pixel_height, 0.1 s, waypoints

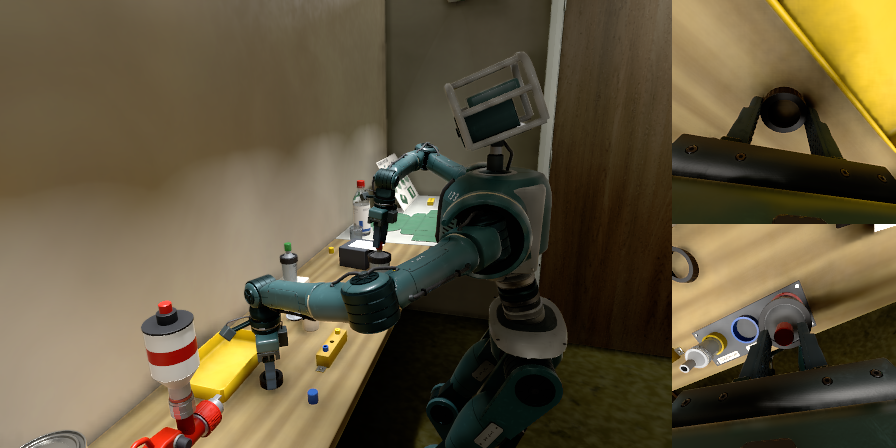R 121 436 1290, -12 99 7, 55 0 84, 33. L -176 586 822, 0 100 0, -20 0 98, 52. Base. Camera 606, -1 28 96, 100 5 0

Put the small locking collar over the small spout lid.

R382237190495491495500 L270374019500501500496 B499499500
